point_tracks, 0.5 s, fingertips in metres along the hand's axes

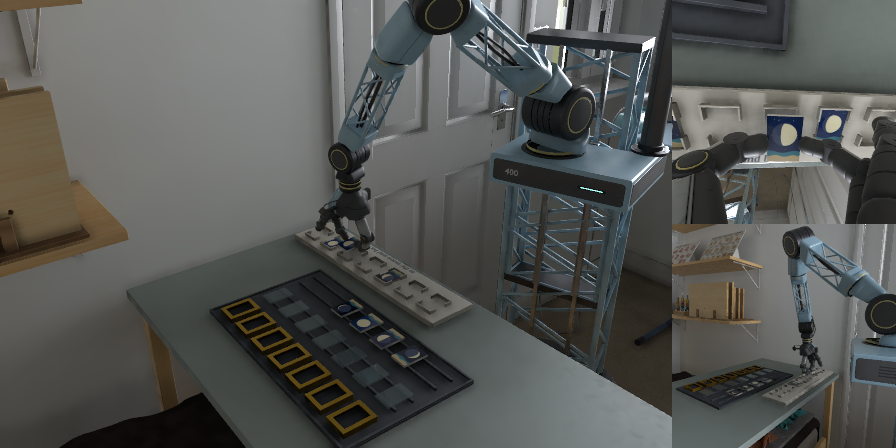R 44 52 1789, 4 84 55, -59 -42 69, 36, tips 0 -31 158, 30 116 164, 0 28 161, -30 116 164. Base. Camera 882, -3 -90 -43
0: (349.6, 204.9, 1.723)
1: (356.7, 246.0, 1.770)
2: (344.6, 237.2, 1.808)
3 thumb: (0.000, -0.031, 0.158)
4 index: (0.030, 0.116, 0.164)
5 middle: (0.000, 0.028, 0.161)
6 ring: (-0.030, 0.116, 0.164)
base: (0.000, 0.000, 0.000)

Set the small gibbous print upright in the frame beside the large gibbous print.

0: (349.9, 205.5, 1.724)
1: (356.5, 246.3, 1.772)
2: (345.2, 238.1, 1.807)
3 thumb: (0.000, -0.029, 0.158)
5 middle: (0.000, 0.026, 0.160)
